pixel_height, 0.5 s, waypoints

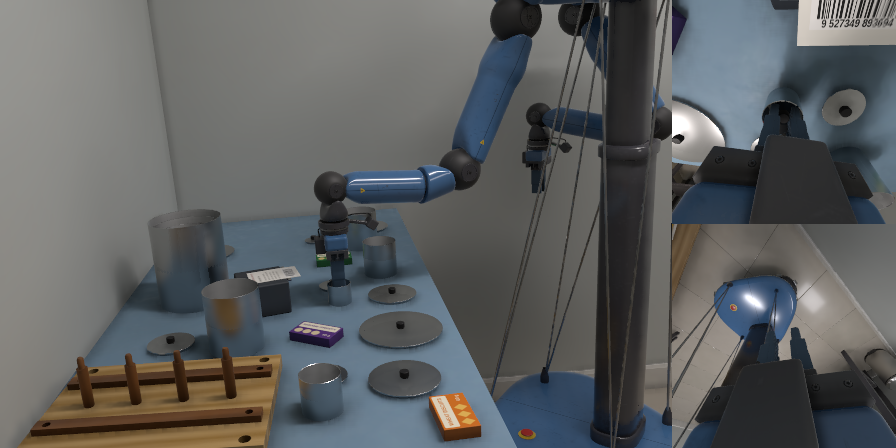R 587 477 1966, 0 100 0, 58 0 82, 21. L -35 528 1404, 0 100 0, -7 0 100, 16. Base. Camera 574, -2 27 96, 100 8 0

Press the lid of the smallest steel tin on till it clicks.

R537187097 L338283045500500500515 B500500500
